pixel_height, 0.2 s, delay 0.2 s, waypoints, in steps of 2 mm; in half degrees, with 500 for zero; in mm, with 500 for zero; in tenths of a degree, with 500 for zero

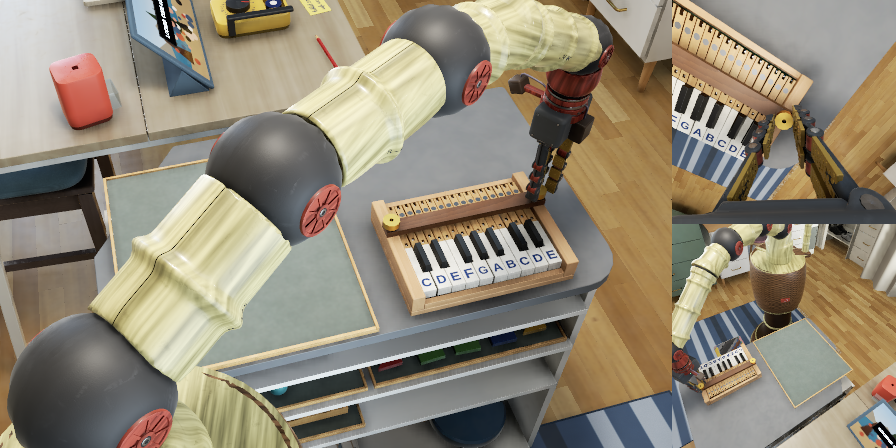R 342 945 927, -1 100 0, 65 1 76, 26. Base. Camera 1754, 0 75 66, 100 -1 0

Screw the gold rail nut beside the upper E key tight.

R540183405500529500493
